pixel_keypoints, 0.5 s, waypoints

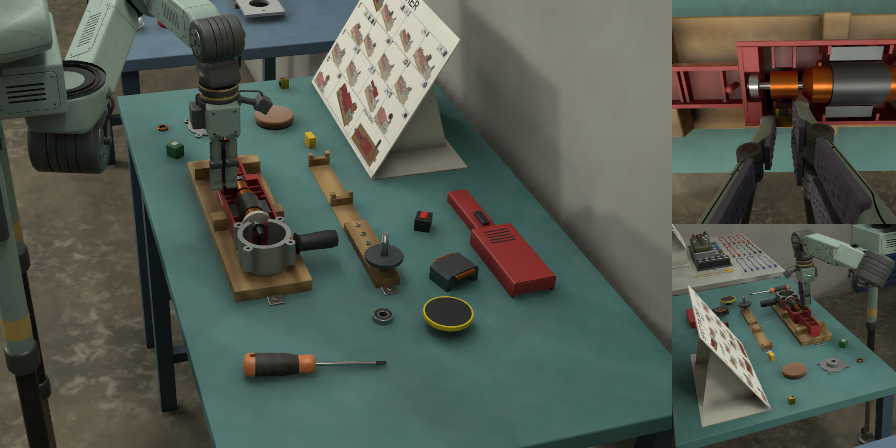R -190 -81 1714, -3 83 55, 28 54 -80, 13. Base. Camera 974, 3 -83 -55

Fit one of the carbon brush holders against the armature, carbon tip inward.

R384340503385430500387439506
